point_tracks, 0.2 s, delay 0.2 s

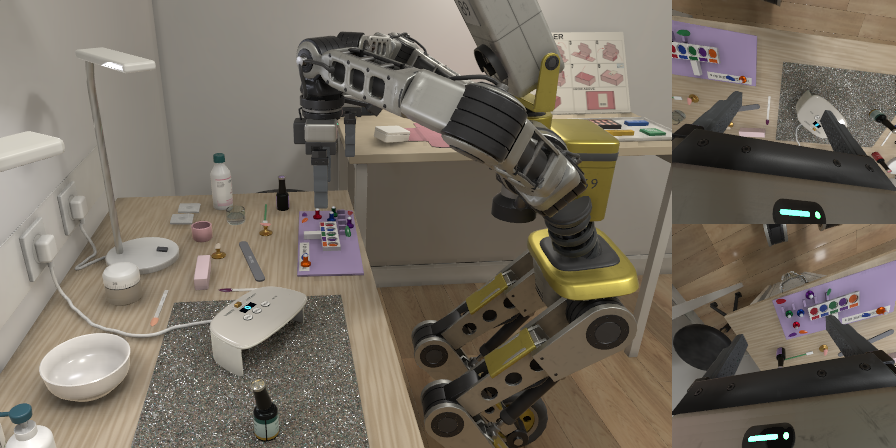R 32 -182 1313, 0 91 41, -3 41 -91, 110. L -22 -62 970, 0 91 42, -3 41 -91, 110. Base. Camera 1314, 0 -91 -42
0: (349.9, 88.6, 1.263)
1: (349.5, 134.2, 1.372)
2: (349.0, 150.9, 1.254)
10: (321.2, 114.7, 0.920)
11: (319.9, 200.8, 0.910)
12: (323.9, 172.8, 1.029)
base: (0.000, 0.000, 0.000)

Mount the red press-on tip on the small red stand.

0: (349.9, 88.7, 1.262)
1: (349.5, 134.3, 1.371)
2: (349.1, 151.1, 1.253)
10: (321.4, 114.9, 0.919)
11: (320.0, 201.1, 0.910)
12: (323.9, 172.9, 1.028)
base: (0.000, 0.000, -0.110)
